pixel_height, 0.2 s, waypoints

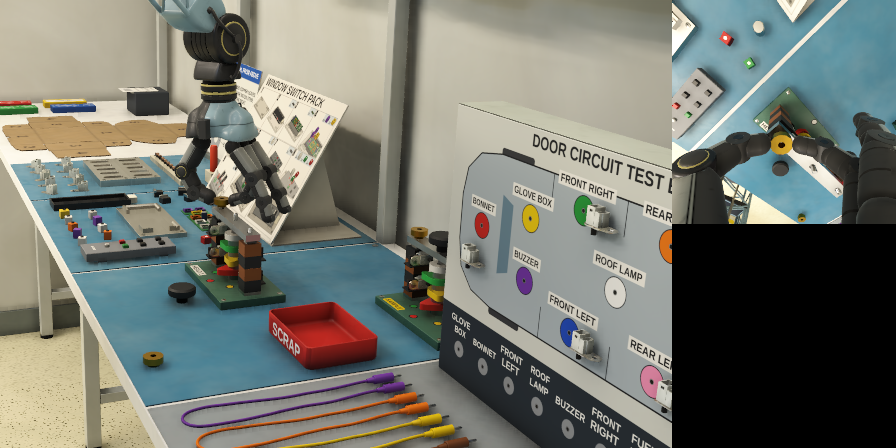R -174 439 1587, 5 100 -3, 94 -6 -35, 25, tips 0 -28 158, 30 98 175, 0 20 160, -30 95 176. Base. Camera 564, 1 28 96, 100 -4 0

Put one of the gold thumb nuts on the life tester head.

R222199130499453496499t500500499i500500500m500500499r500500500 B500500500
